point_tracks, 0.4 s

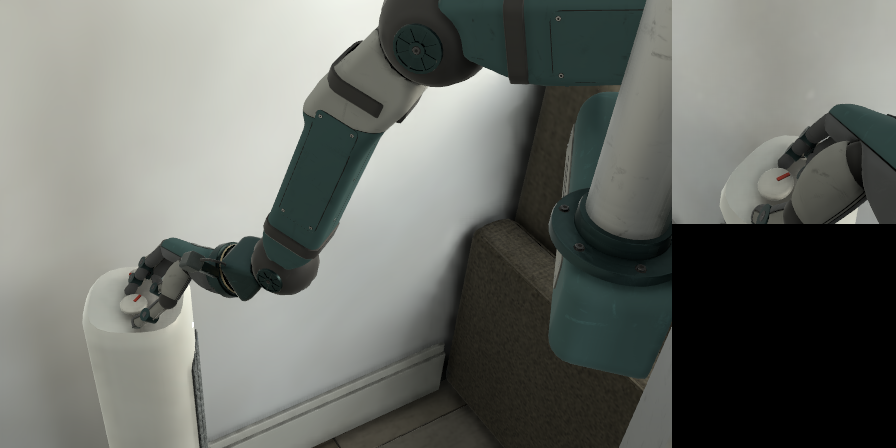R -252 99 1067, -72 65 24, -32 -62 71, 26, tips 15 18 124, 15 75 125, 6 43 74. Camera 1531, 4 -76 -64
0: (200.7, 240.3, 1.038)
1: (138.7, 314.4, 1.050)
2: (133.0, 289.4, 1.083)
3: (0.015, 0.018, 0.124)
4: (0.015, 0.075, 0.125)
5: (0.006, 0.043, 0.074)

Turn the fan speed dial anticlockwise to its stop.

0: (200.8, 240.3, 1.038)
1: (138.1, 311.3, 1.054)
2: (133.8, 292.2, 1.079)
3: (0.015, 0.025, 0.124)
4: (0.015, 0.069, 0.126)
5: (0.006, 0.043, 0.073)
